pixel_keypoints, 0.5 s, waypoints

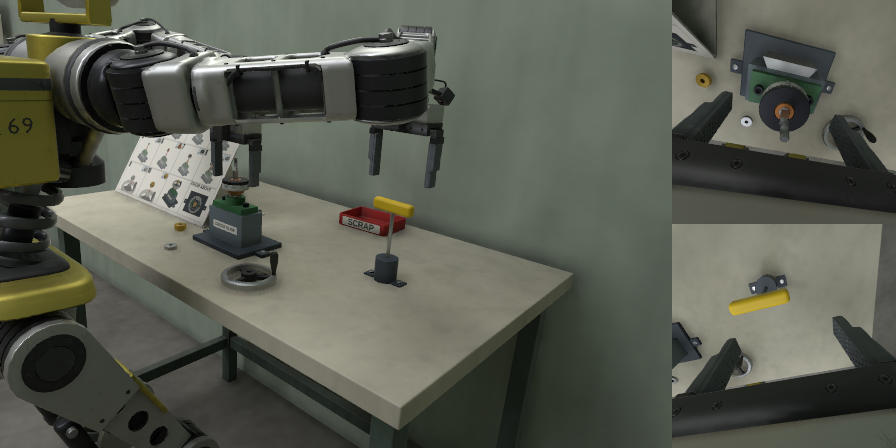R 112 -86 885, -7 95 29, 75 24 -62, 104. L -210 -101 1073, -6 95 30, 75 24 -62, 110. Base. Camera 388, 6 -95 -30

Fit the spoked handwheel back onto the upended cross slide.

L394351417417455418373435422
